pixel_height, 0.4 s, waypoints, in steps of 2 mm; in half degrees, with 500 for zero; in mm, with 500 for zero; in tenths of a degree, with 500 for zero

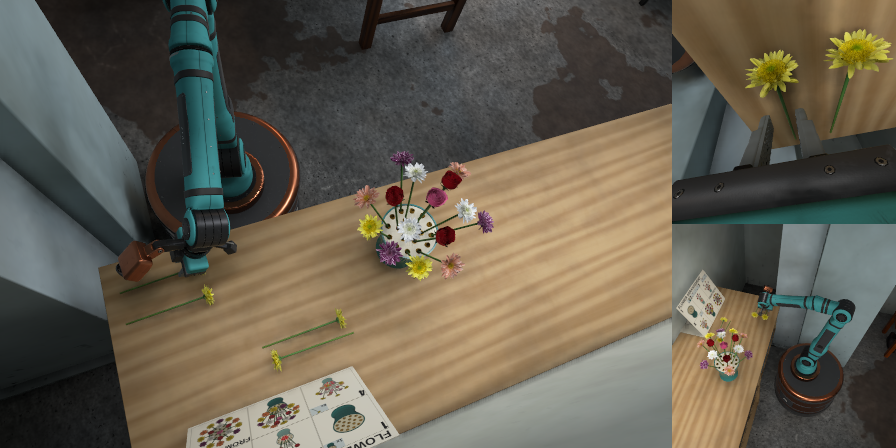R -271 1098 304, -41 90 -14, 34 0 -94, 28. Base. Camera 1968, 10 92 37, 99 -11 0

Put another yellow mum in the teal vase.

R178272410499500499500 B500500500
